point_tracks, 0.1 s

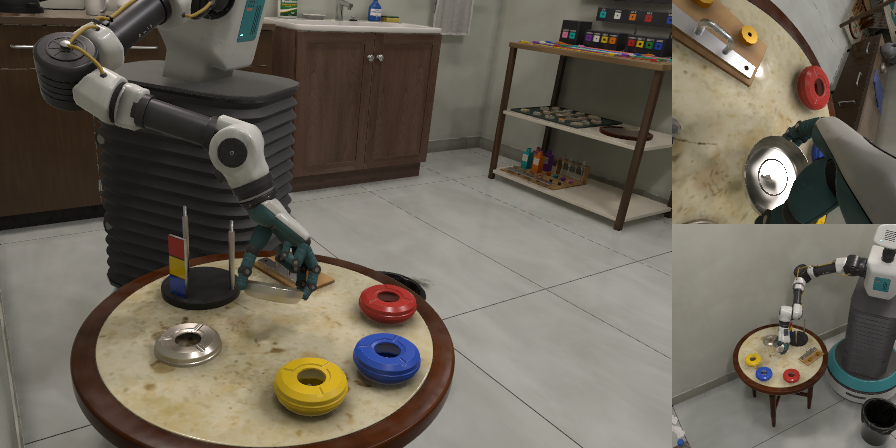R -99 99 922, -17 98 -7, 86 18 47, 90, tips 15 -6 124, 24 100 125, 6 100 125, -10 42 56, -22 42 51. Base. Camera 1030, 6 -92 -38
0: (285.8, 211.0, 0.930)
1: (239.8, 280.6, 0.896)
2: (303.3, 289.9, 0.948)
3: (0.015, -0.006, 0.124)
4: (0.024, 0.100, 0.125)
5: (0.006, 0.100, 0.125)
6: (-0.010, 0.042, 0.056)
7: (-0.022, 0.042, 0.051)
base: (0.000, 0.000, 0.000)

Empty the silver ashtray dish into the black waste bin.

0: (290.5, 210.5, 0.948)
1: (245.2, 274.5, 0.900)
2: (299.5, 289.7, 0.942)
3: (0.016, 0.018, 0.126)
4: (0.023, 0.086, 0.127)
5: (0.006, 0.089, 0.125)
6: (-0.010, 0.043, 0.056)
7: (-0.021, 0.041, 0.052)
